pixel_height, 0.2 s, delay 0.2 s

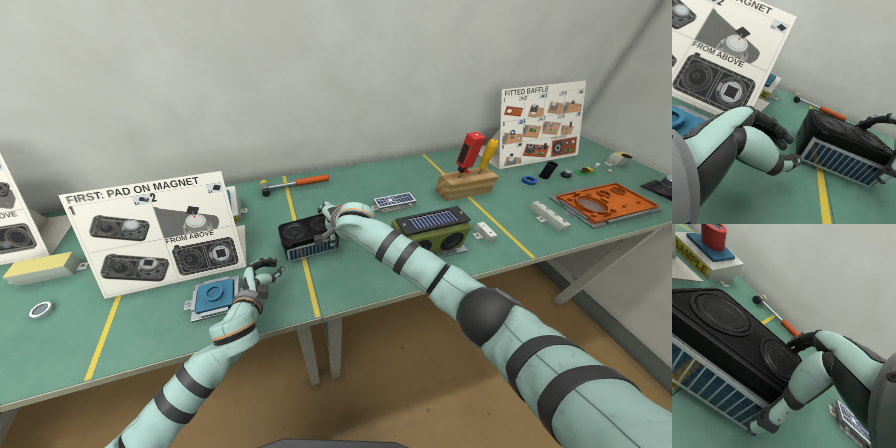R -30 511 506, -17 96 24, -29 -28 92, 81, tips 12 -19 99, 18 97 100, 3 97 101. L -153 521 376, 60 38 70, 76 1 -65, 17, tips 13 -25 104, 18 -54 105, 4 -54 105. Base. Head 2 37. Camera 567, 0 70 71, 100 0 0

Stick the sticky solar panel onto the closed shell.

R320228054500498500500t500500500i500501499m500500500 L276265046500500500499t500500500i500500500m500499499 B500500500
